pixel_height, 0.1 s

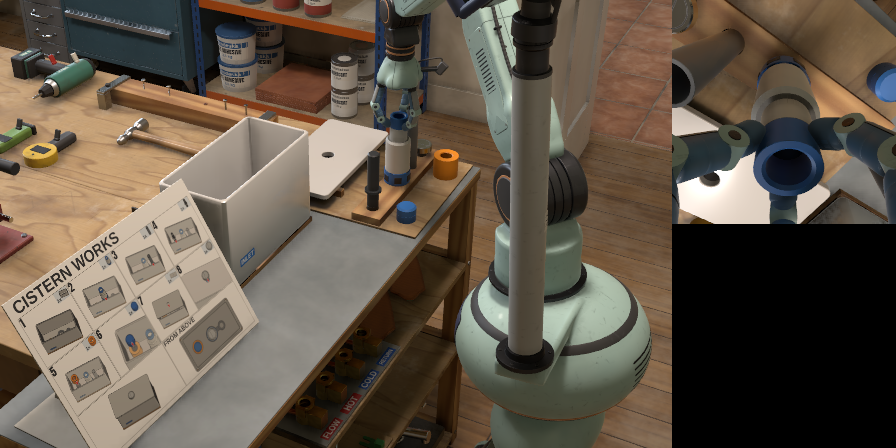R 128 989 1910, 1 100 0, -37 1 -93, 28, tips 0 -20 145, 20 13 146, -19 11 145. Base. Camera 1162, 0 55 84, 100 1 0

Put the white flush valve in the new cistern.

R398119174500500500498t500534477i458474462m541477463 B500500500
